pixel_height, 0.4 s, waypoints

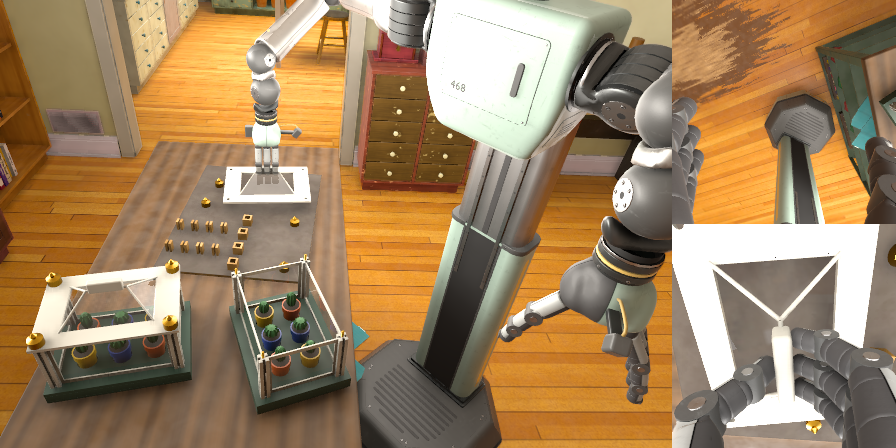R -152 734 1193, -1 100 -1, 12 0 -99, 8, tips 0 -13 144, 23 13 146, 0 12 147, -23 12 146. L 320 469 367, 1 100 0, -91 1 41, 126, tips 0 76 145, 23 -74 147, 0 -74 147, -23 -74 147. Base. Camera 847, 4 61 79, 100 -6 0

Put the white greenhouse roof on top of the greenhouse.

R269171178496448509492t500521489i500490496m500488495r500489496 L570353378500500500500 B500500500
